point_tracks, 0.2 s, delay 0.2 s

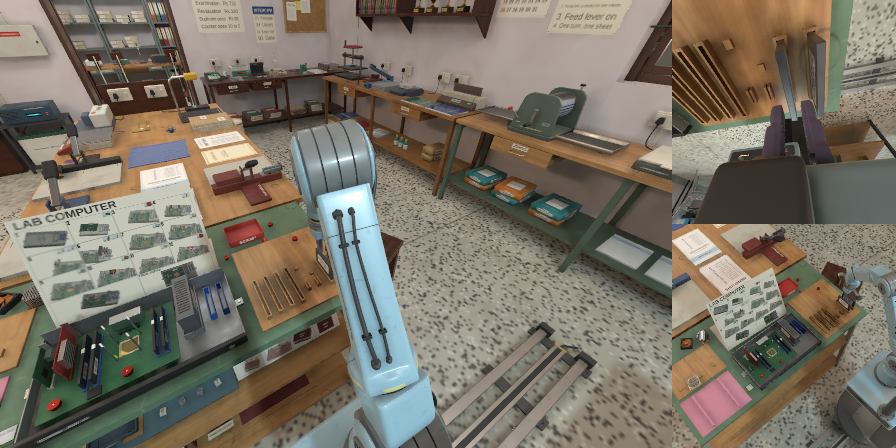R -43 71 793, 0 78 62, 86 -32 40, 18. Base. Camera 666, 0 -79 -62
0: (319.3, 214.5, 0.718)
1: (315.2, 248.9, 0.785)
2: (326.3, 244.4, 0.800)
base: (0.000, 0.000, 0.000)

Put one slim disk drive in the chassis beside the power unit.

0: (319.5, 219.7, 0.727)
1: (315.4, 253.3, 0.794)
2: (326.4, 248.8, 0.810)
